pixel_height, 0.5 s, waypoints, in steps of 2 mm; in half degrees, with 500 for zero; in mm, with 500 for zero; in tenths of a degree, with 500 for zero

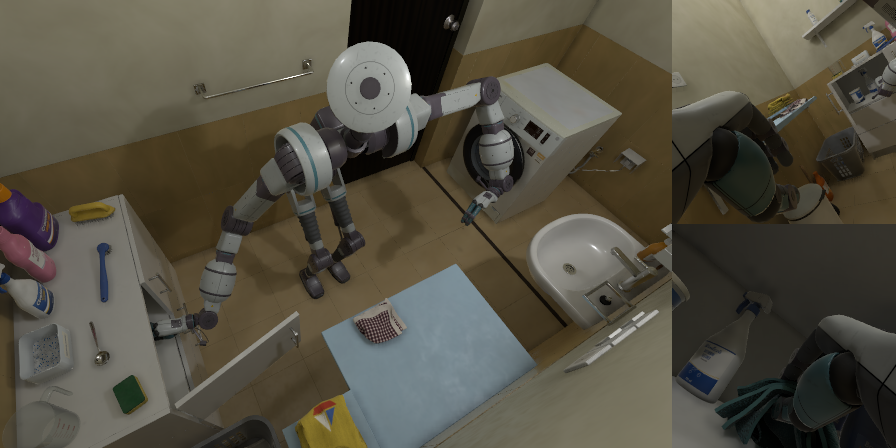R -692 1493 423, -85 44 -28, -42 -90 -15, 4, tips 21 46 154, 29 71 155, 5 70 156. L 703 1289 951, -44 76 -48, 50 65 58, 24, tips 21 -36 153, 30 -80 154, 6 -81 154. Base. Camera 2055, 5 82 57, 100 -6 0

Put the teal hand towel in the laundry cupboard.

R146334273503502492496t504532487i500479492m501488494 Lt500500500i500499500 B500500500
